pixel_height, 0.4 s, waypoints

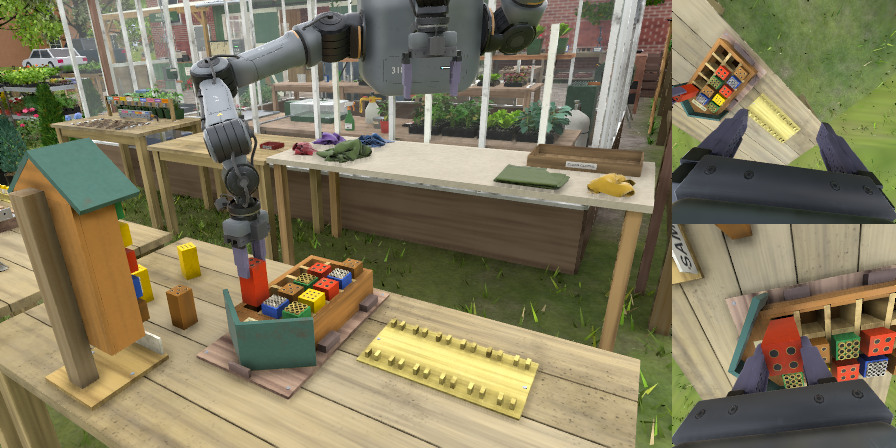R -209 474 926, 0 100 0, 54 0 84, 43. L 206 131 1077, 0 100 0, 100 0 5, 94. Base. Camera 657, -2 38 93, 100 5 0

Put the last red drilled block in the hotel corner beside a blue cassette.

R252277155500500500490 B500500500
